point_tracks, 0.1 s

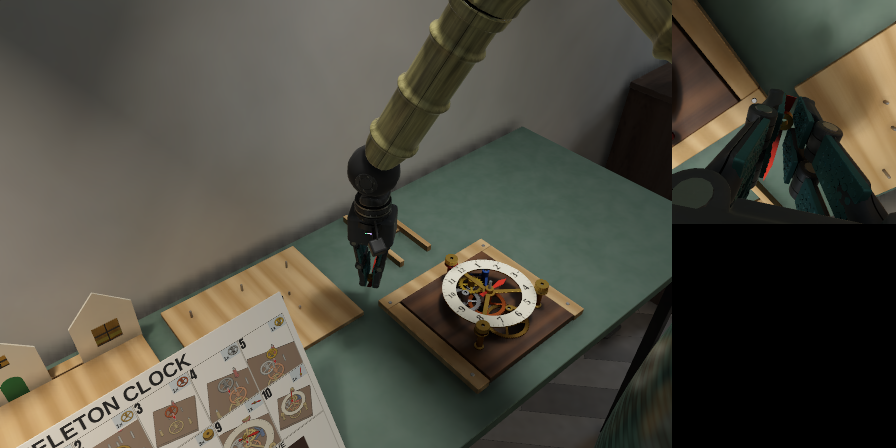R 66 89 1142, 2 77 64, -97 -13 19, 11. Base. Camera 918, -3 -77 -64
0: (371.6, 221.1, 1.066)
1: (378.7, 271.7, 1.139)
2: (362.3, 269.3, 1.145)
base: (0.000, 0.000, 0.000)

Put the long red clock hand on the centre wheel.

0: (394.0, 217.9, 1.059)
1: (399.4, 267.9, 1.135)
2: (384.3, 267.5, 1.137)
base: (0.000, 0.000, -0.001)
